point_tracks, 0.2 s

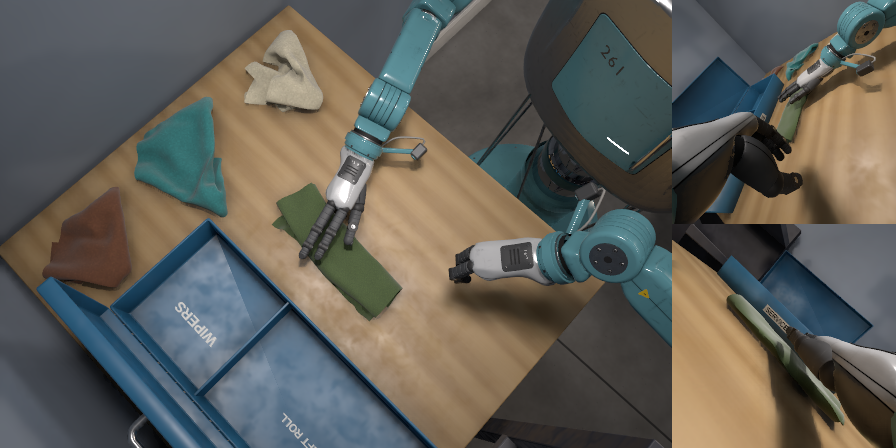R -1 2 985, -24 64 73, -44 60 -67, 30, tips 56 103 74, 27 144 97, 4 154 102. L 217 69 837, -1 30 96, 100 -1 1, 31, tips 15 -24 124, 21 -70 125, 4 -70 125. Base. Camera 1773, 1 -29 -96
0: (352.2, 175.9, 0.897)
1: (340.6, 215.5, 1.002)
2: (327.9, 232.7, 0.968)
3: (0.056, 0.103, 0.074)
4: (0.027, 0.144, 0.097)
5: (0.004, 0.154, 0.102)
10: (505.2, 249.2, 0.723)
11: (498.1, 269.4, 0.838)
12: (464.0, 269.8, 0.837)
13: (0.015, -0.024, 0.124)
14: (0.021, -0.070, 0.125)
15: (0.004, -0.070, 0.125)
base: (0.000, 0.000, 0.000)

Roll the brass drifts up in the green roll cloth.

0: (356.4, 168.3, 0.909)
1: (344.5, 208.2, 1.013)
2: (332.1, 225.1, 0.979)
5: (0.004, 0.153, 0.102)
10: (505.2, 249.1, 0.723)
11: (498.3, 269.3, 0.838)
12: (463.9, 269.7, 0.837)
